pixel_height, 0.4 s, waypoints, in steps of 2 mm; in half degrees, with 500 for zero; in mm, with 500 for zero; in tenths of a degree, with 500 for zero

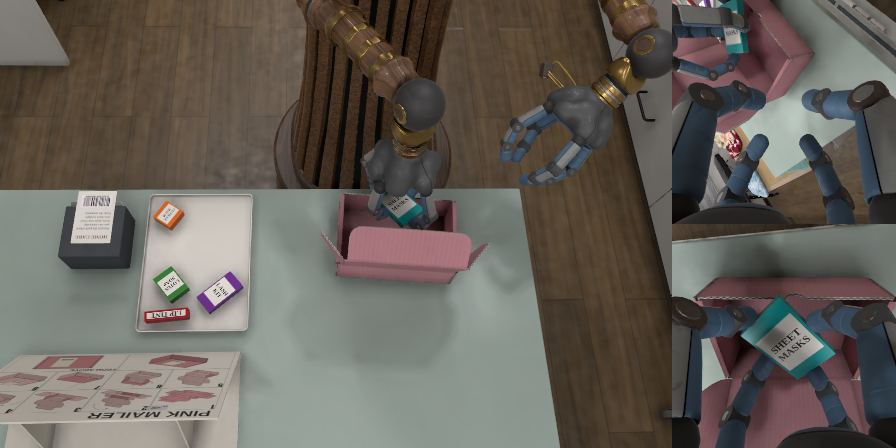R 154 1075 512, -2 99 -14, 66 -9 -74, 85, tips 0 -52 178, 45 0 178, 0 52 178, -28 0 178. L 392 1005 562, -59 71 -38, 5 50 87, 60, tips 0 40 179, 40 0 179, 0 -40 179, -40 0 179. Base. Camera 2040, 3 92 40, 100 -4 0

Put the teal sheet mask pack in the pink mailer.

R413231456515500498485t500511497i484500495m500484496r515500493 L522165517500500500501t500501500i501500500m499500500r500500501 B500500500
